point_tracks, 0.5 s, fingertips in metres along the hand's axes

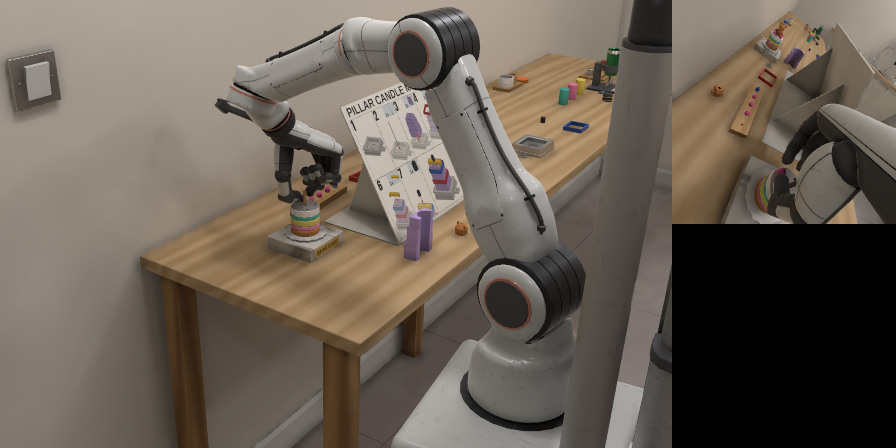R -63 -49 1614, 1 90 43, 69 -31 65, 6, tips 24 46 155, 25 86 157, 9 61 103, -14 57 92, -30 56 83. Base. Camera 744, 0 -90 -43
0: (302.0, 142.0, 1.563)
1: (298.9, 200.4, 1.606)
2: (308.2, 196.6, 1.623)
3 thumb: (0.024, 0.046, 0.155)
4 index: (0.025, 0.086, 0.157)
5 middle: (0.009, 0.061, 0.103)
6 ring: (-0.014, 0.057, 0.092)
7 little: (-0.030, 0.056, 0.083)
base: (0.000, 0.000, 0.000)

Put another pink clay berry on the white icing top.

0: (304.7, 130.5, 1.595)
1: (298.7, 186.5, 1.645)
2: (308.7, 183.5, 1.659)
3 thumb: (0.024, 0.047, 0.154)
5 middle: (0.009, 0.062, 0.105)
6 ring: (-0.014, 0.057, 0.093)
7 little: (-0.030, 0.056, 0.084)
